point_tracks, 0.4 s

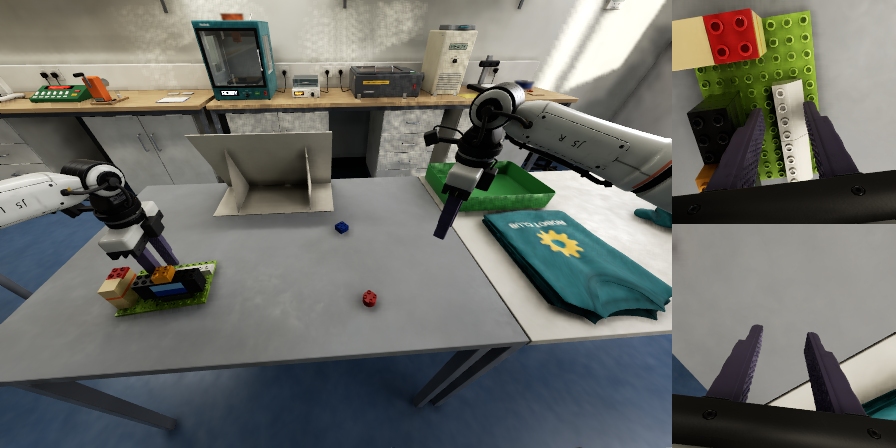R 255 6 529, 0 75 66, 61 -52 59, 45. L -421 115 562, 0 75 66, -18 -65 74, 42. Base. Head -9 41. Camera 495, 0 -75 -66
0: (462.5, 181.2, 0.449)
1: (438.6, 233.1, 0.509)
2: (447.6, 218.6, 0.548)
10: (139.6, 234.5, 0.482)
11: (171.6, 259.2, 0.585)
12: (162.5, 279.0, 0.539)
base: (0.000, 0.000, 0.000)
head: (-0.162, 0.720)

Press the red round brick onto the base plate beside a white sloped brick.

0: (462.4, 181.3, 0.450)
1: (438.5, 233.2, 0.510)
2: (447.5, 218.7, 0.548)
10: (136.4, 230.3, 0.474)
11: (169.5, 256.2, 0.576)
12: (160.0, 276.0, 0.531)
